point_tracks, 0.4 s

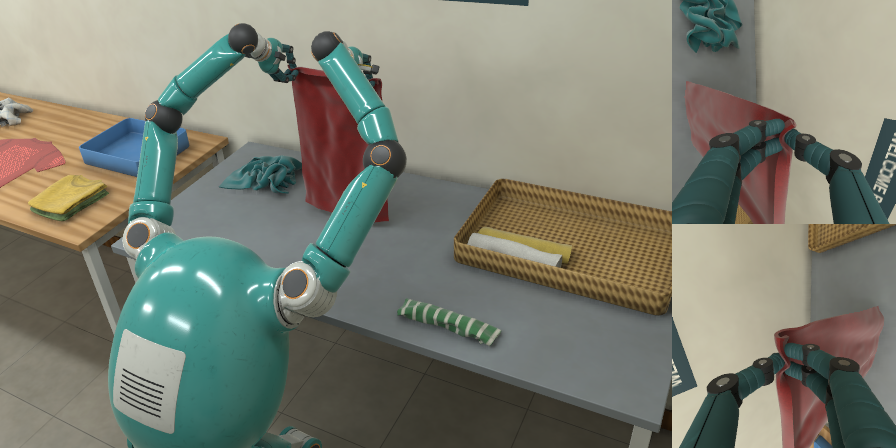R 83 -371 1736, 44 12 89, -25 97 0, 0, tips 0 -7 143, 12 8 145, -12 7 145. L -120 -423 1844, 44 11 89, 24 -97 0, 0, tips 0 8 144, 12 -8 145, -12 -8 144. Base. Camera 1153, -10 -82 -56
0: (347.5, 63.2, 1.629)
1: (368.1, 74.7, 1.736)
2: (366.2, 82.2, 1.736)
3: (0.000, -0.007, 0.143)
4: (0.012, 0.008, 0.145)
5: (-0.012, 0.007, 0.145)
10: (267.4, 53.4, 1.738)
11: (291.8, 64.4, 1.844)
12: (290.0, 71.5, 1.844)
13: (0.000, 0.008, 0.144)
14: (0.012, -0.008, 0.145)
15: (-0.012, -0.008, 0.144)
base: (0.000, 0.000, 0.000)

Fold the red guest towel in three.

0: (347.7, 59.9, 1.627)
1: (368.7, 70.1, 1.734)
2: (366.8, 77.7, 1.734)
3: (0.000, 0.012, 0.132)
4: (0.012, -0.007, 0.138)
5: (-0.012, -0.008, 0.138)
10: (267.1, 50.5, 1.734)
11: (291.6, 60.5, 1.841)
12: (290.0, 67.7, 1.841)
13: (0.000, -0.012, 0.132)
14: (0.012, 0.007, 0.138)
15: (-0.012, 0.007, 0.137)
